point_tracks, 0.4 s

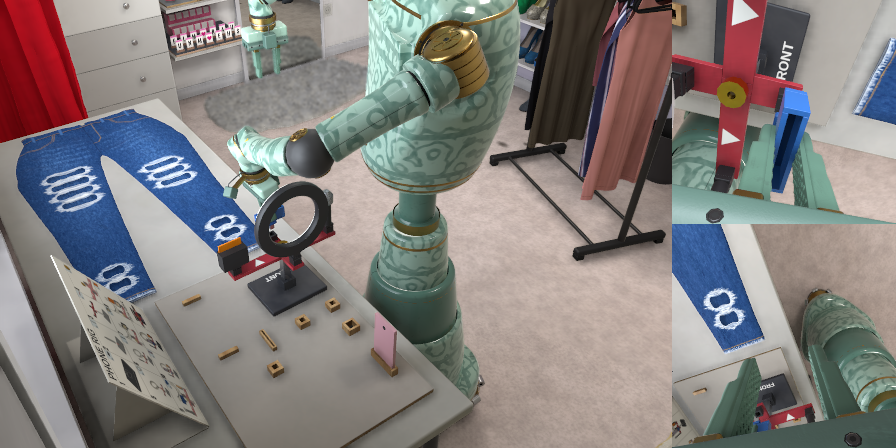R -182 -412 1654, 3 79 61, 89 -30 35, 41. L -167 -25 1534, 16 72 67, -58 -48 65, 15. Base. Camera 1144, -2 -79 -61
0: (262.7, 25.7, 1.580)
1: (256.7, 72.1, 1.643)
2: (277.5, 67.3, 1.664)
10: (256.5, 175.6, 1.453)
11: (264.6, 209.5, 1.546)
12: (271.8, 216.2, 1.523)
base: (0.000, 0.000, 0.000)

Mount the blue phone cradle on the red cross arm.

0: (262.7, 25.8, 1.580)
1: (256.6, 72.2, 1.643)
2: (277.5, 67.3, 1.664)
10: (257.3, 178.2, 1.458)
11: (266.1, 213.3, 1.545)
12: (270.4, 217.4, 1.532)
